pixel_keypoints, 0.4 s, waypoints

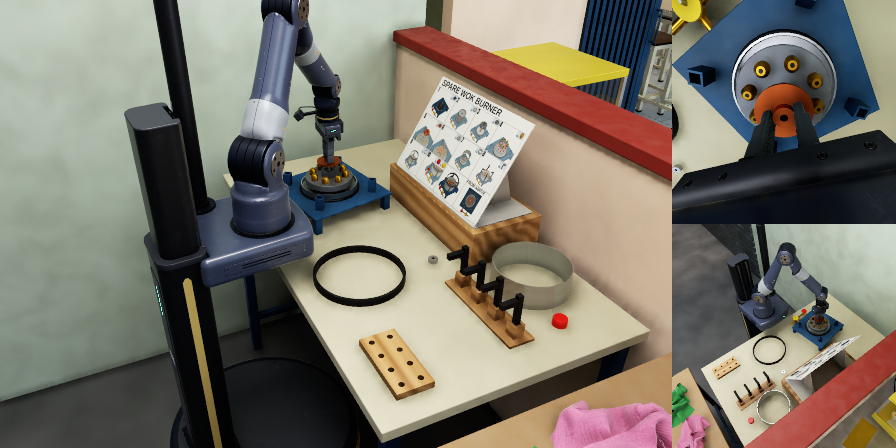R -23 -206 1847, 2 85 53, -31 -50 81, 25. Base. Camera 965, -2 -85 -53

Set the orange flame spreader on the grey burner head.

R491351504493408510490404499 B500500500
